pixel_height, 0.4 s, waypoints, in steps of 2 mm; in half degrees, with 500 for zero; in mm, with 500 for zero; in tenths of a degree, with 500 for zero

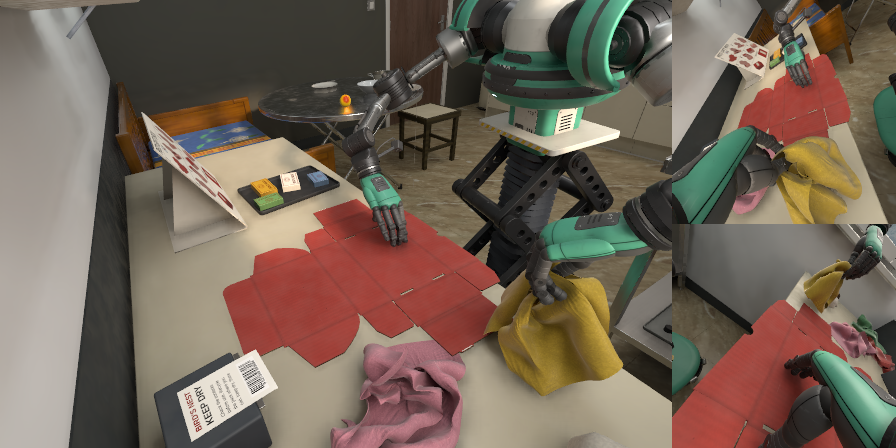R 91 482 718, 0 100 -2, 46 -2 -89, 96, tips 15 -12 123, 21 106 124, 4 105 125, -13 107 122, -28 104 102. L 271 347 345, 0 100 0, 77 1 -64, 0, tips 20 -62 119, 20 -75 127, 4 -41 121, -12 -52 122, -28 -54 109. Base. Camera 1298, -4 54 84, 100 8 0

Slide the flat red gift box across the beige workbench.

R388229404504499500500t500500500i500500500m503498501r500500500l500500500 L557285476t499483490i500525493m500502499r500500500l500500500 B500500500
